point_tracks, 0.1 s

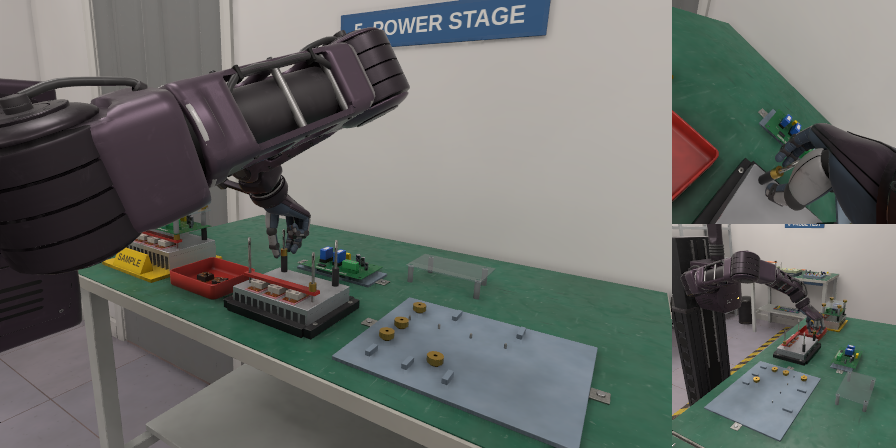R -96 47 802, -2 97 24, 55 -19 81, 26, tips 13 20 104, 20 59 105, 6 58 105, -8 34 56, -18 32 50. Base. Camera 324, 2 -97 -24
0: (282.9, 184.3, 0.773)
1: (274.9, 251.5, 0.784)
2: (291.0, 245.7, 0.821)
3: (0.013, 0.020, 0.104)
4: (0.020, 0.059, 0.105)
5: (0.006, 0.058, 0.105)
6: (-0.008, 0.034, 0.056)
7: (-0.018, 0.032, 0.050)
base: (0.000, 0.000, 0.000)

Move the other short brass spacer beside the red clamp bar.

0: (283.0, 184.0, 0.773)
1: (276.3, 250.8, 0.786)
2: (290.0, 245.9, 0.818)
3: (0.013, 0.025, 0.104)
4: (0.020, 0.054, 0.105)
5: (0.006, 0.053, 0.105)
6: (-0.008, 0.033, 0.056)
7: (-0.017, 0.032, 0.050)
